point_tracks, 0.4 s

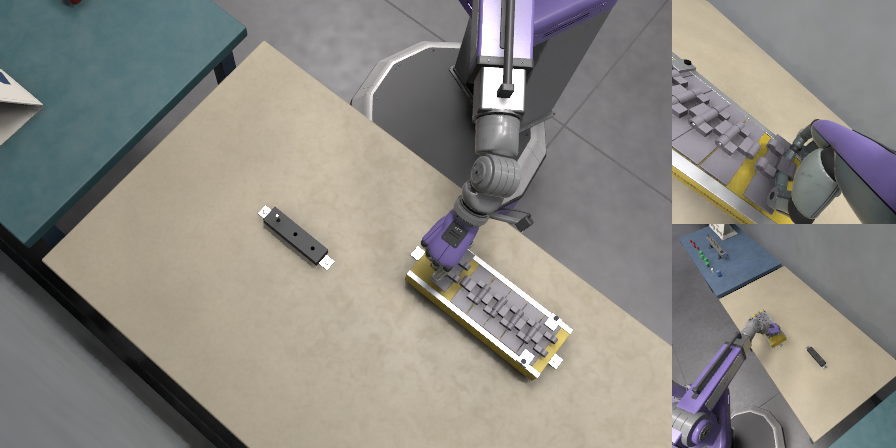R 210 75 1419, 1 33 94, -64 73 -25, 1, tips 18 32 104, 18 62 105, 7 33 73, -8 28 66, -17 31 58. Base. Camera 1426, 1 -33 -95
0: (455.0, 243.4, 1.306)
1: (449.2, 258.5, 1.422)
2: (442.6, 266.7, 1.417)
3: (0.018, 0.032, 0.104)
4: (0.018, 0.062, 0.105)
5: (0.007, 0.033, 0.073)
6: (-0.008, 0.028, 0.066)
7: (-0.017, 0.031, 0.058)
base: (0.000, 0.000, 0.000)

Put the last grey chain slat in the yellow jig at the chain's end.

0: (452.8, 246.0, 1.313)
1: (449.4, 260.1, 1.429)
2: (442.9, 268.1, 1.425)
3: (0.018, 0.035, 0.103)
4: (0.019, 0.058, 0.103)
6: (-0.009, 0.029, 0.065)
7: (-0.016, 0.031, 0.059)
